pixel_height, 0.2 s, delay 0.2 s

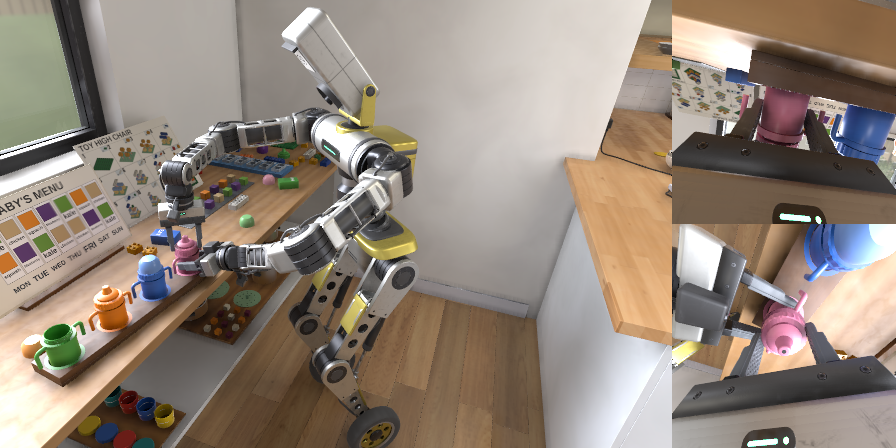R -381 630 998, -2 100 1, -94 -1 -34, 58. L -373 678 994, -87 33 37, -39 -1 -92, 57. Base. Camera 734, 2 48 88, 100 -4 0

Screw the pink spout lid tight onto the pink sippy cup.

R185244102498599500494 L190259056501500500490 B500500500
